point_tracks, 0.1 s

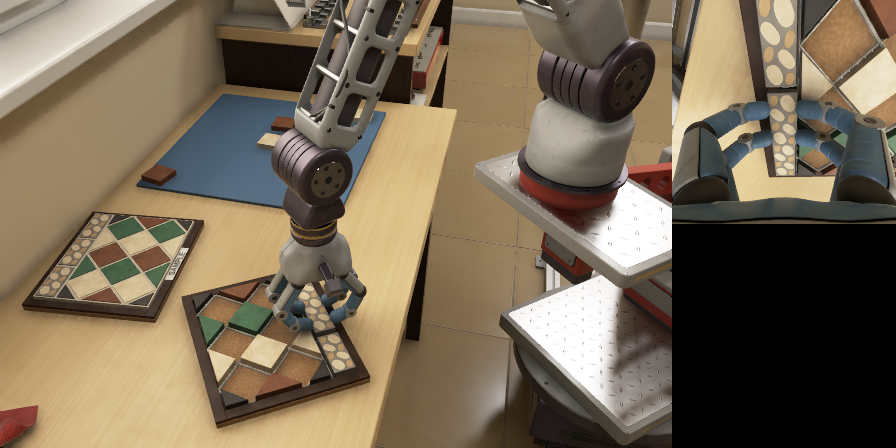R -27 133 925, 1 81 59, -94 21 -27, 24, tips 18 -21 130, 18 19 130, -18 20 130, -18 -20 130. Base. Camera 670, 0 -81 -59
0: (313.7, 250.3, 0.854)
1: (330.7, 312.3, 0.931)
2: (301.3, 320.1, 0.919)
3: (0.018, -0.021, 0.130)
4: (0.018, 0.019, 0.130)
5: (-0.018, 0.020, 0.130)
6: (-0.018, -0.020, 0.130)
base: (0.000, 0.000, 0.000)

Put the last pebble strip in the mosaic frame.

0: (313.7, 251.1, 0.855)
1: (325.8, 314.3, 0.930)
2: (306.3, 319.5, 0.922)
3: (0.018, -0.019, 0.129)
4: (0.018, 0.014, 0.128)
5: (-0.018, 0.014, 0.128)
6: (-0.018, -0.014, 0.128)
